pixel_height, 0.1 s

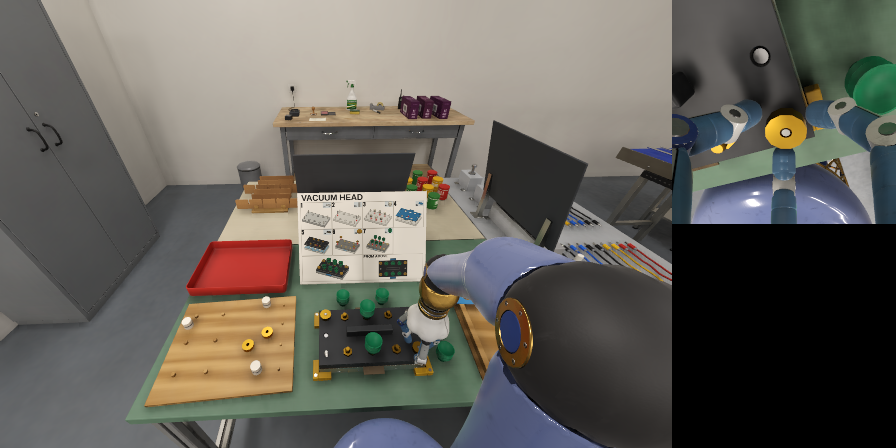R 200 601 329, 0 100 1, 70 1 -72, 36, tips 0 -26 147, 22 13 147, -22 13 147. Base. Head -3 36. Camera 664, 0 58 81, 100 0 0

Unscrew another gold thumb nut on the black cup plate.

R418345063500500500490t500505500i496497500m505497500 B500500500
